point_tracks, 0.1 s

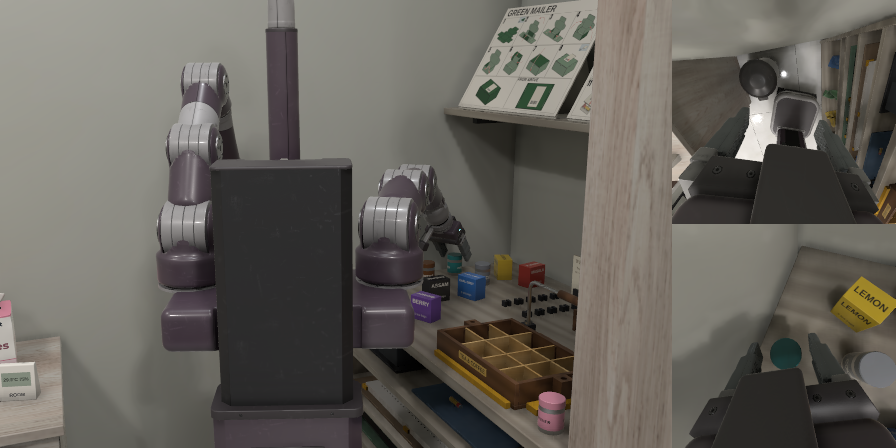R 341 84 2067, 40 66 64, 77 13 -62, 67. L -255 86 1759, 1 98 22, 100 -1 2, 94. Base. Camera 605, -1 -97 -22
0: (441.3, 224.8, 1.990)
1: (441.1, 250.0, 2.094)
2: (467.8, 254.5, 2.040)
10: (228.2, 210.1, 1.733)
11: (253.8, 258.1, 1.760)
12: (206.8, 258.7, 1.758)
base: (0.000, 0.000, 0.000)

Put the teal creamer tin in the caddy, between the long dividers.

0: (441.5, 224.9, 1.990)
1: (445.5, 250.9, 2.085)
2: (463.6, 254.0, 2.048)
